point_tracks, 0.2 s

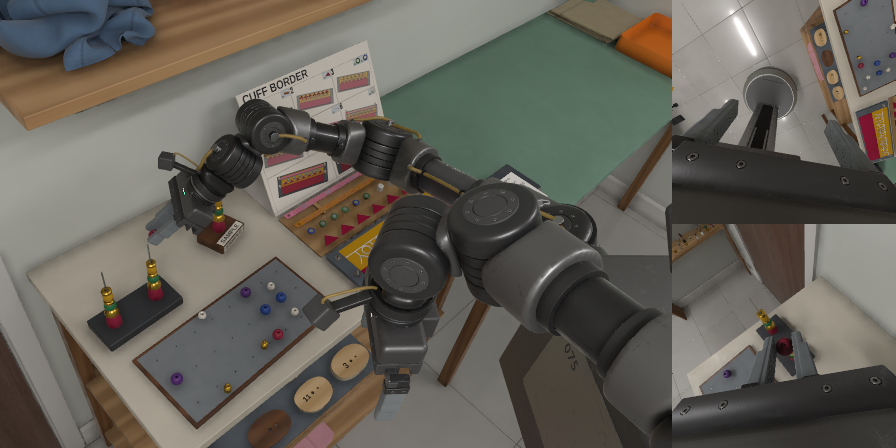R -329 15 1098, -75 59 31, -31 -72 62, 21. L 48 162 702, -12 68 73, -9 -74 67, 110. Base. Camera 1060, 12 -68 -73
0: (198.8, 191.6, 1.061)
1: (155.3, 239.6, 1.086)
2: (152.6, 223.1, 1.111)
10: (395.9, 301.9, 0.615)
11: (369.0, 315.1, 0.746)
12: (384.4, 415.0, 0.659)
base: (0.000, 0.000, 0.000)

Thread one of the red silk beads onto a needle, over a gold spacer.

0: (191.5, 195.4, 1.062)
1: (148.0, 241.9, 1.088)
2: (145.9, 227.7, 1.110)
10: (395.7, 302.0, 0.615)
11: (368.9, 315.2, 0.746)
12: (384.2, 415.1, 0.659)
